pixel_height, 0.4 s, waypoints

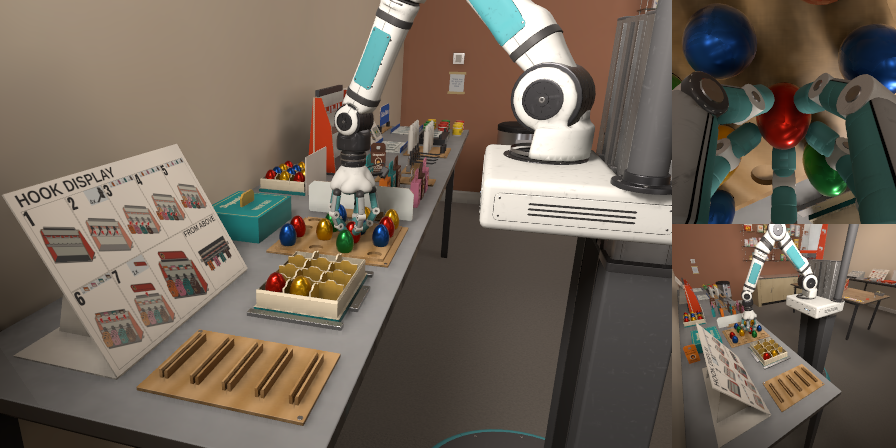R 43 414 1219, 0 100 0, -29 0 -96, 32, tips 0 -25 147, 24 -8 147, 14 19 147, -14 20 147, -24 -7 146. Base. Camera 467, 0 32 95, 100 -1 0

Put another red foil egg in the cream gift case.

R351215080500500500483t500505499i493502498m495494497r504494498l506502498 B500500500
